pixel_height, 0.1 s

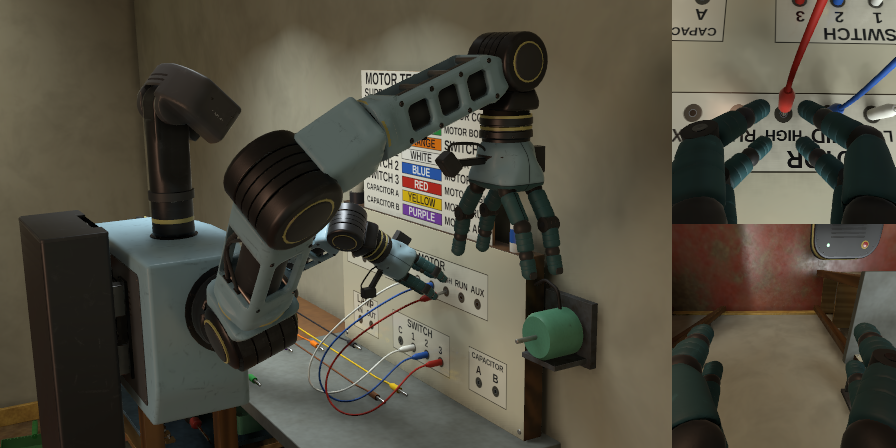R 189 248 994, 0 100 0, -47 0 88, 112, tips 19 -66 131, 19 66 131, -19 66 131, -19 -66 131. L 166 455 1607, 70 60 38, -47 0 88, 22, tips 18 19 131, 19 -19 131, -19 -19 131, -19 19 131. Base. Camera 691, -1 20 98, 100 3 0

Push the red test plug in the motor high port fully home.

R503252443i500500500m500500500r500500500 L427284234507501486501t500500500i500499500m500500500 B500500500
